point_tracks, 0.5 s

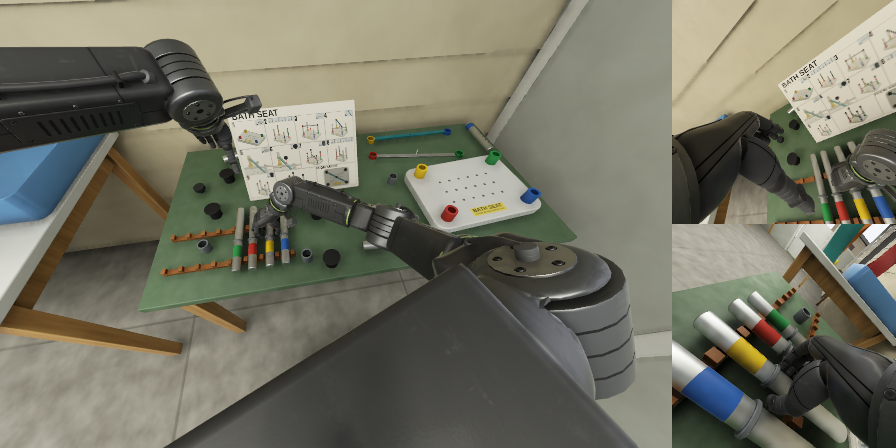R -220 31 739, -1 57 82, -99 14 -10, 34, tips 12 16 104, 18 62 105, 3 63 105, -10 63 102, -23 65 92. L -226 -147 475, 0 57 82, 49 72 -49, 81, tips 13 10 103, 18 -89 104, 3 -90 105, -11 -90 102, -24 -88 86. Base. Camera 652, 0 -57 -82
0: (258.4, 210.1, 0.640)
1: (276.7, 231.2, 0.742)
2: (260.2, 233.5, 0.736)
3: (0.012, 0.016, 0.104)
4: (0.018, 0.062, 0.105)
5: (0.003, 0.063, 0.105)
6: (-0.010, 0.063, 0.102)
7: (-0.023, 0.065, 0.092)
10: (200.6, 94.7, 0.376)
11: (234.8, 167.7, 0.450)
12: (222.7, 140.8, 0.500)
13: (0.013, 0.010, 0.103)
14: (0.018, -0.089, 0.104)
15: (0.003, -0.090, 0.105)
16: (-0.011, -0.090, 0.102)
17: (-0.024, -0.088, 0.086)
base: (0.000, 0.000, 0.000)

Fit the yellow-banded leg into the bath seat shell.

0: (258.4, 210.0, 0.640)
1: (274.5, 231.5, 0.741)
2: (262.5, 233.2, 0.737)
3: (0.013, 0.023, 0.104)
4: (0.018, 0.054, 0.105)
5: (0.003, 0.055, 0.105)
6: (-0.010, 0.053, 0.102)
7: (-0.023, 0.055, 0.092)
10: (200.5, 94.7, 0.376)
11: (234.8, 167.6, 0.450)
12: (222.7, 140.8, 0.500)
